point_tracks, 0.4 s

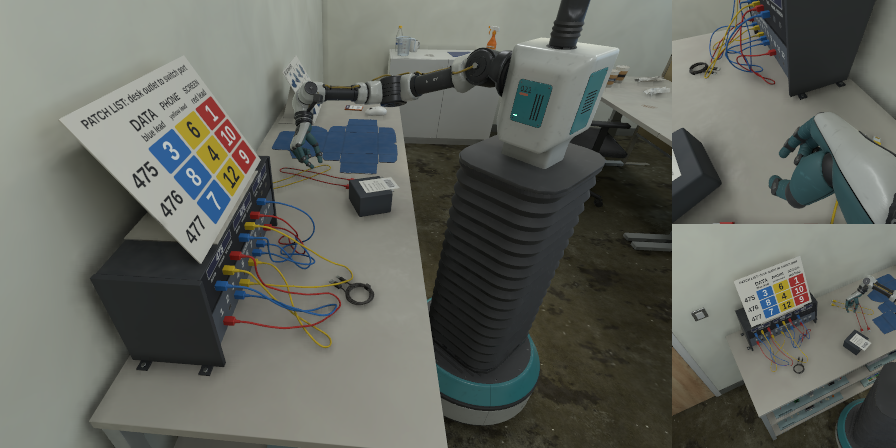R -71 -210 1275, 53 82 20, -66 55 -51, 13, tips 14 27 124, 15 67 126, 7 43 74, -10 40 66, -21 39 59. Base. Camera 683, 0 -81 -58
0: (294.8, 130.4, 1.250)
1: (317.6, 159.0, 1.283)
2: (310.8, 163.6, 1.266)
3: (0.014, 0.027, 0.124)
4: (0.015, 0.067, 0.126)
5: (0.007, 0.043, 0.074)
6: (-0.010, 0.040, 0.066)
7: (-0.021, 0.039, 0.059)
base: (0.000, 0.000, 0.000)

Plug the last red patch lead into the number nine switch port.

0: (307.1, 136.1, 1.293)
1: (329.9, 162.2, 1.334)
2: (325.6, 166.4, 1.310)
4: (0.015, 0.068, 0.125)
5: (0.006, 0.043, 0.074)
